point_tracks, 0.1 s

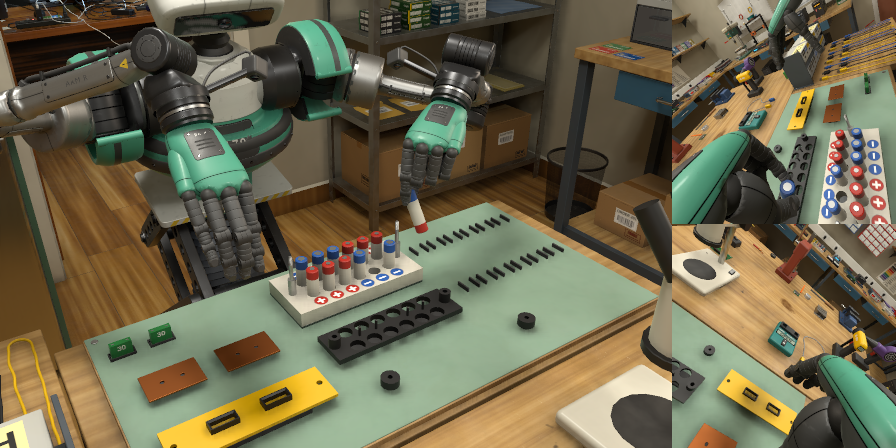R -121 19 762, 3 87 48, 52 40 -75, 96, tips 15 -12 123, 21 106 124, 4 106 125, -13 107 122, -28 104 102. L 108 -45 956, -17 91 39, 38 -30 87, 5, tips 15 -33 125, 15 -62 126, 7 -45 64, -10 -42 57, -22 -41 52. Base. Camera 1475, -3 -87 -49
0: (219.5, 143.1, 0.704)
1: (212.1, 219.7, 0.806)
2: (252.0, 262.1, 0.719)
3: (0.015, -0.012, 0.123)
4: (0.021, 0.106, 0.124)
5: (0.004, 0.106, 0.125)
6: (-0.013, 0.107, 0.122)
7: (-0.028, 0.104, 0.102)
10: (427.8, 111.7, 0.909)
11: (411.6, 189.6, 0.967)
12: (406.6, 194.1, 0.945)
13: (0.015, -0.033, 0.125)
14: (0.015, -0.062, 0.126)
15: (0.007, -0.045, 0.064)
16: (-0.010, -0.042, 0.057)
17: (-0.022, -0.041, 0.052)
base: (0.000, 0.000, 0.000)

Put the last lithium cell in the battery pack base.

0: (219.5, 143.1, 0.704)
1: (212.1, 219.6, 0.806)
2: (252.0, 262.1, 0.719)
10: (433.3, 119.3, 0.901)
11: (399.9, 191.0, 0.963)
12: (397.5, 195.5, 0.945)
13: (0.015, -0.038, 0.123)
14: (0.016, -0.056, 0.124)
15: (0.007, -0.045, 0.066)
16: (-0.010, -0.042, 0.059)
17: (-0.021, -0.041, 0.053)
